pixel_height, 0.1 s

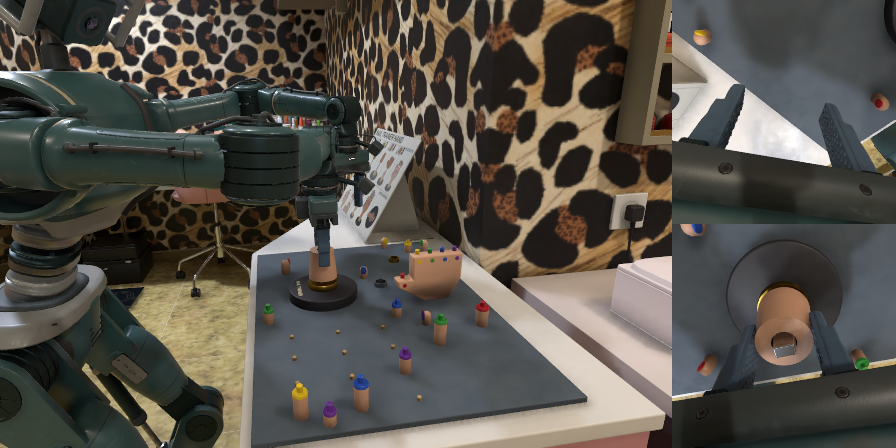R -35 294 780, 0 100 0, 16 0 -99, 45. L 14 247 980, 0 100 0, -78 0 -63, 69. Base. Camera 386, -1 29 96, 100 3 0

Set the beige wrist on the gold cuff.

R321258085500500500490 L344203140
